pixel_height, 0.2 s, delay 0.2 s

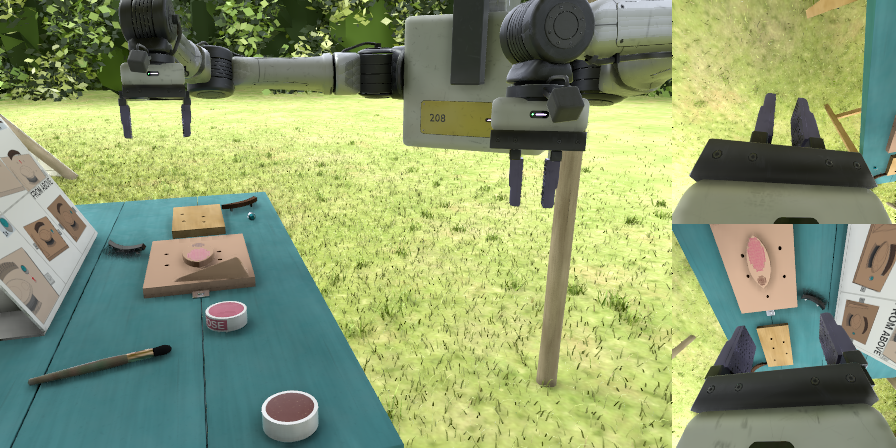R -293 112 914, 2 99 -16, -95 -3 -30, 80. L 214 151 599, -4 99 -12, -96 0 30, 22. Base. Camera 330, 0 29 96, 100 1 0

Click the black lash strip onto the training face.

R131158171496533500500 B500500500
